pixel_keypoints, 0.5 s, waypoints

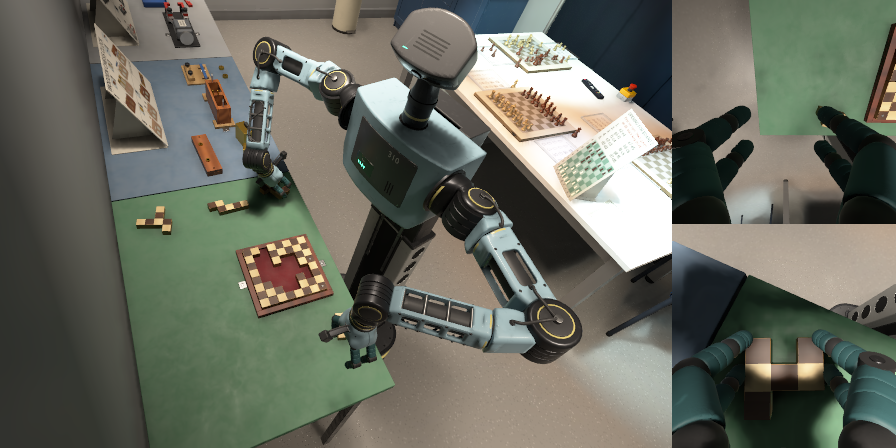R -208 -144 1471, 18 26 95, 75 59 -30, 52, tips 19 -36 131, 19 33 131, -19 45 131, -19 -44 131. L 30 273 912, -18 62 76, -40 -75 52, 59, tips 19 38 131, 19 -37 131, -19 -38 131, -19 38 131. Base. Camera 1101, 18 -62 -76

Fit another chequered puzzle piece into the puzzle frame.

R434429449433438453453455457t500498500i500504500m500486500r500513500 L524645500505654502520706498t500500500i500500500m500500500r500500500 B500500500
